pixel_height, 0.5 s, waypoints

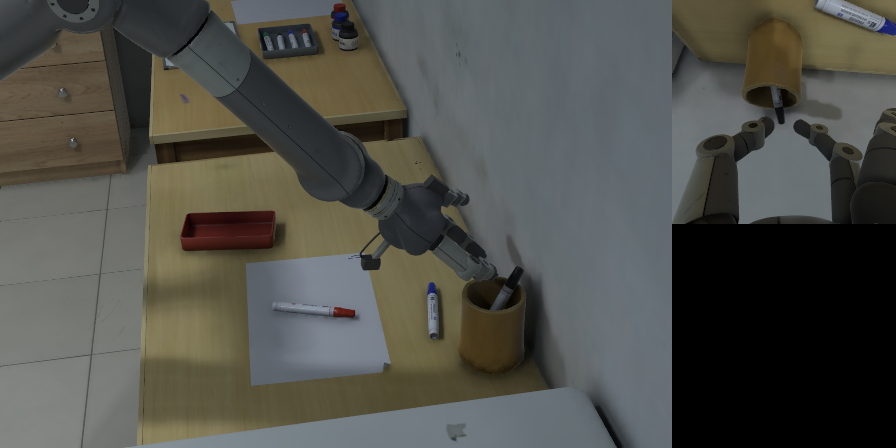R 175 789 1156, 74 66 13, -17 0 99, 25, tips 0 -25 176, 30 124 158, 0 23 178, -30 125 157. Camera 956, -2 53 85, 100 4 0

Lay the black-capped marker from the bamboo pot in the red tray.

R490259168490491494501t500499500i500502498m500500500r500499501
